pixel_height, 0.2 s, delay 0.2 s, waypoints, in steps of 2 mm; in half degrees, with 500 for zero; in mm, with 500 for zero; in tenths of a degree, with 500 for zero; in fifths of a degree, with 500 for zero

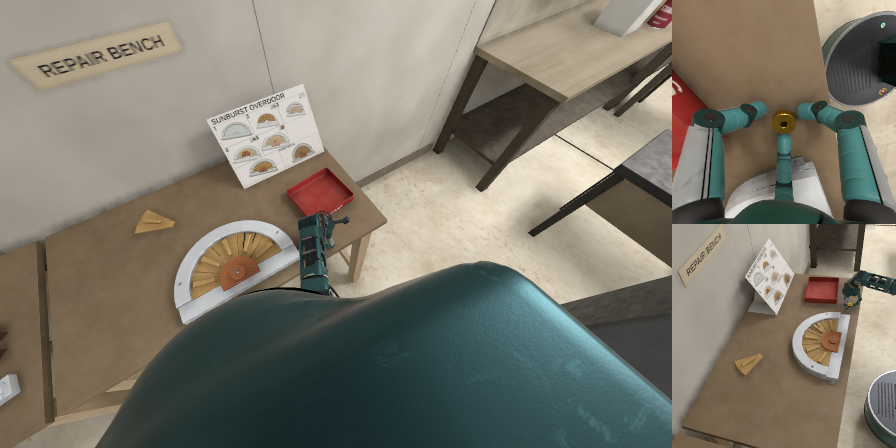R -53 865 417, 0 100 0, -29 0 -96, 43, tips 0 -32 151, 23 13 151, -26 15 151. Base. Head -37 61. Camera 1719, 0 87 49, 100 0 0

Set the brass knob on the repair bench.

R321239427500500500457t500534483i464479473m539477473 B501500500
